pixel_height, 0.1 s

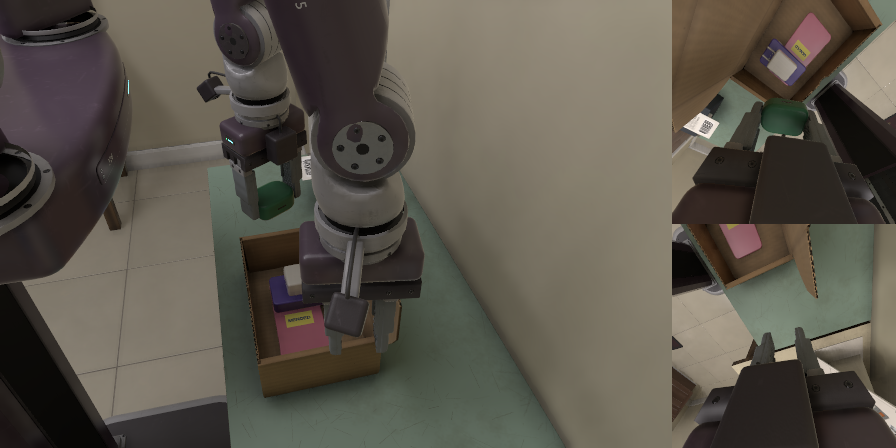R 17 386 297, 0 100 0, 100 0 5, 32. L -91 413 548, 0 100 1, -74 0 -67, 59. Base. Camera 596, -1 64 76, 100 1 0

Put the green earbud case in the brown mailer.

R357333211500500500500 L283230168499519500490 B500500500
